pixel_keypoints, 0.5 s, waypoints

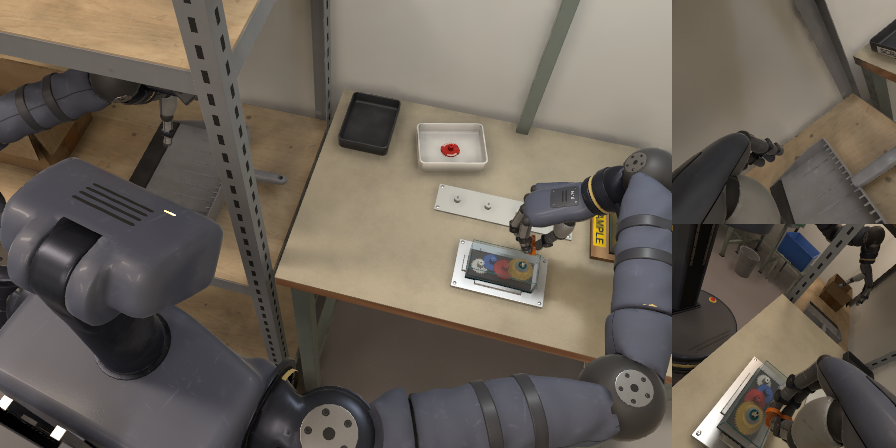R 319 31 1021, 1 52 85, -98 -16 11, 0, tips 15 39 124, 24 54 125, 6 55 125, -10 43 56, -22 42 51. L -286 -197 1164, 0 53 85, -28 81 -51, 96, tips 15 12 123, 21 -106 124, 4 -106 125, -12 -107 122, -28 -104 102. Camera 982, 0 -53 -85

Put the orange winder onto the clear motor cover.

R712482502696543502686542500t502513496i498494497m500494497r500500500l500500500 L330267500
